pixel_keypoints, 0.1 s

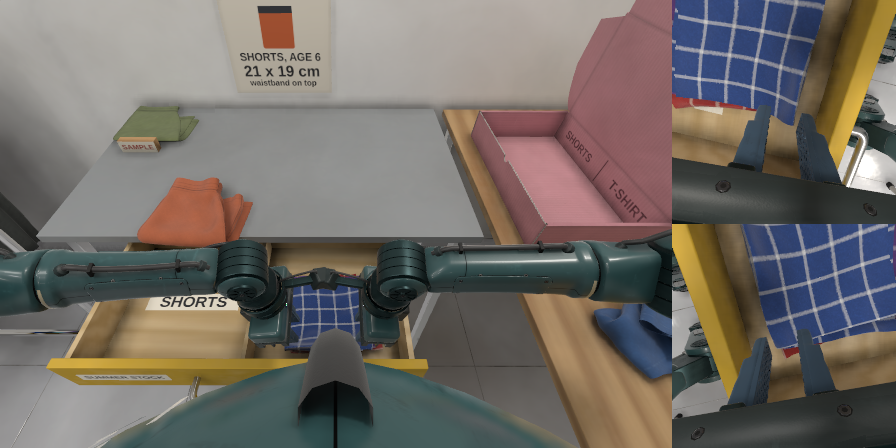R 46 181 570, -18 59 79, 0 -80 60, 25. L -77 181 567, 19 60 78, 1 79 -61, 25. Base. Head 0 48. Camera 1317, 0 -67 -74

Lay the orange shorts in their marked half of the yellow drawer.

R545605479526666485524627485 L429605477453667483455629483 B500500500
